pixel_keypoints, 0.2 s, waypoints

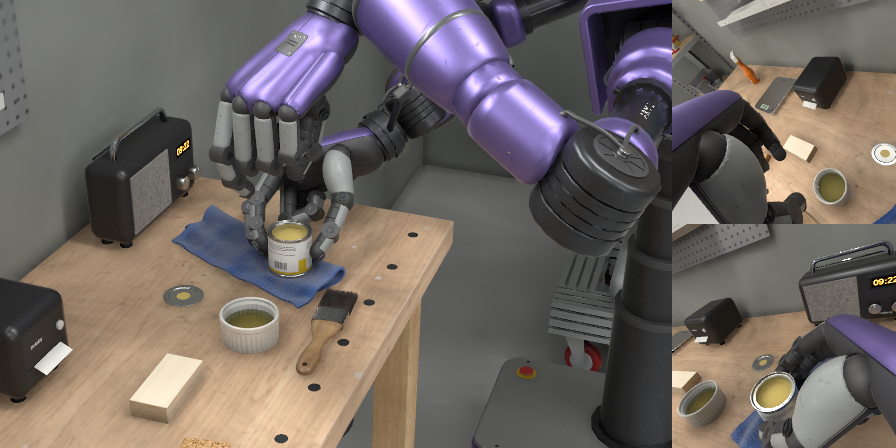R -76 30 1801, -22 89 -40, -96 -13 24, 68, tips 27 33 218, 42 126 219, 12 128 220, -18 75 98, -40 73 89. L -92 -63 1546, -1 88 47, 76 -30 58, 37, tips 27 -38 209, 26 -126 210, 11 -76 130, -17 -70 116, -37 -69 105. Camera 940, 0 -88 -48

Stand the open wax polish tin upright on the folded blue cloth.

R470431500481531499427520500t500497500i500504500m500504500r500500499l501500500 L433315500449425499420441501t500500500i500499501r500500500l500500499
